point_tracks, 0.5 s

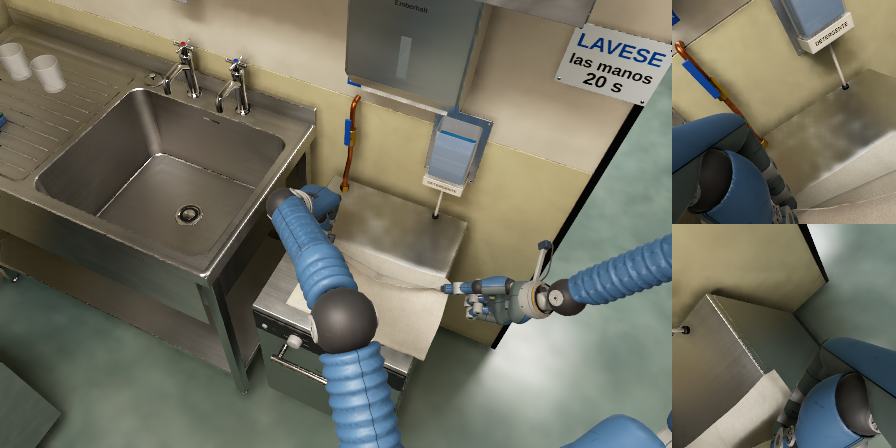R 306 175 1437, -92 -5 38, 34 36 87, 0, tips 25 63 200, 31 84 200, 11 72 101, -19 70 89. L -39 33 1518, -2 60 80, -42 72 -55, 0, tips 26 -61 199, 33 -83 201, 11 -72 101, -19 -69 90. Camera 1335, 2 -60 -80
0: (498.1, 293.7, 1.392)
1: (450.3, 288.2, 1.429)
2: (451.5, 290.2, 1.446)
3: (0.025, 0.063, 0.200)
4: (0.031, 0.084, 0.200)
5: (0.011, 0.072, 0.101)
6: (-0.019, 0.070, 0.089)
10: (321.1, 207.9, 1.422)
11: (319.4, 237.4, 1.513)
12: (322.5, 232.1, 1.524)
13: (0.026, -0.061, 0.199)
14: (0.033, -0.083, 0.201)
15: (0.011, -0.072, 0.101)
16: (-0.019, -0.069, 0.090)

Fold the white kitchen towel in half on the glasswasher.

0: (497.9, 293.4, 1.392)
1: (450.1, 287.8, 1.429)
2: (451.3, 289.8, 1.446)
3: (0.029, 0.091, 0.190)
4: (0.035, 0.059, 0.191)
5: (0.011, 0.072, 0.102)
6: (-0.019, 0.069, 0.088)
10: (320.2, 207.9, 1.422)
11: (318.5, 237.5, 1.512)
12: (321.6, 232.2, 1.523)
13: (0.029, -0.087, 0.190)
14: (0.035, -0.059, 0.191)
